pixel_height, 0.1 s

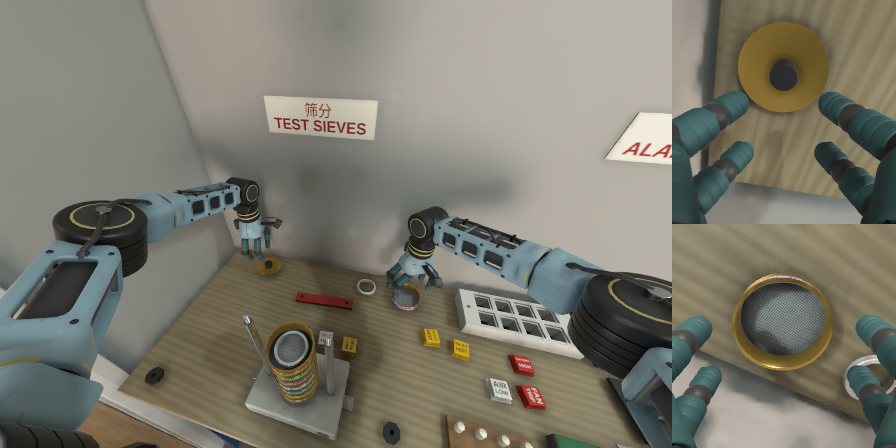R 207 527 396, 0 100 -1, -97 0 -26, 86, tips 19 -51 131, 19 51 131, -19 51 131, -19 -51 131. L -250 516 526, 0 100 0, -3 0 -100, 41, tips 18 28 131, 19 -29 131, -19 -28 131, -19 29 131. Base. Camera 600, 0 61 79, 100 0 0

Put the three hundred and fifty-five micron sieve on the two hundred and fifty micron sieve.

R408285072501499500501t500500500i500500500m500500500r500500500 L259252071501496500499t500501500i500500500m500500500r500500500 B500500500
